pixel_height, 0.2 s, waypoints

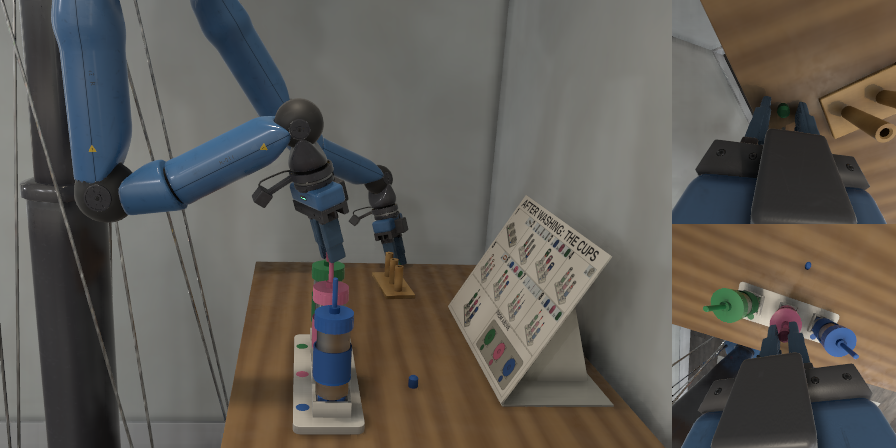R 5 347 1083, 26 96 15, 52 -1 -86, 16. L 179 570 1699, 26 96 -13, -45 0 -89, 37. Base. Camera 586, 1 27 96, 100 -3 0

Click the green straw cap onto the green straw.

R331250239500500500492 L396261017500500500471 B500500500
